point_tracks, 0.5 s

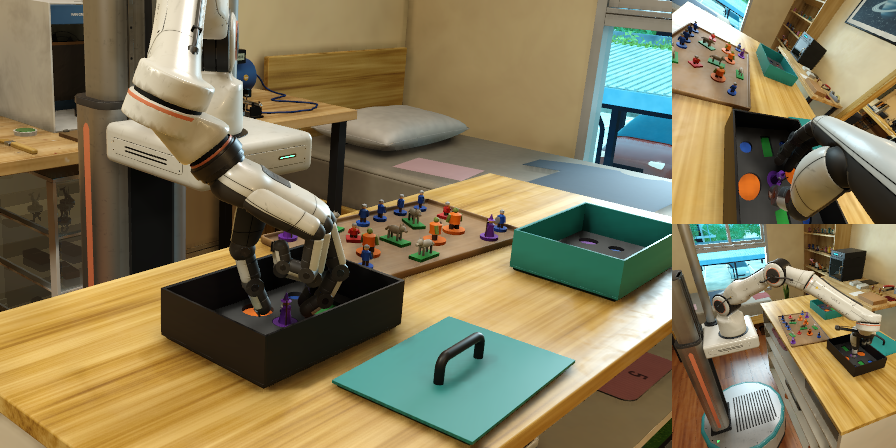R -64 94 1057, -2 95 32, 99 -3 17, 34, tips 21 39 177, 34 94 179, 9 94 178, -14 56 87, -31 56 80. Base. Camera 1314, 6 -95 -31
0: (284.7, 206.9, 1.019)
1: (262.7, 299.3, 1.052)
2: (305.7, 297.4, 1.061)
3: (0.021, 0.039, 0.177)
4: (0.034, 0.094, 0.179)
5: (0.009, 0.094, 0.178)
6: (-0.014, 0.056, 0.087)
7: (-0.031, 0.056, 0.080)
base: (0.000, 0.000, 0.000)

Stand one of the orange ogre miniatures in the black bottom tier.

0: (285.7, 192.9, 1.014)
1: (263.0, 286.2, 1.048)
2: (307.1, 284.3, 1.057)
3: (0.022, 0.038, 0.177)
4: (0.033, 0.094, 0.179)
5: (0.009, 0.095, 0.178)
6: (-0.014, 0.056, 0.092)
7: (-0.030, 0.056, 0.084)
base: (0.000, 0.000, -0.001)
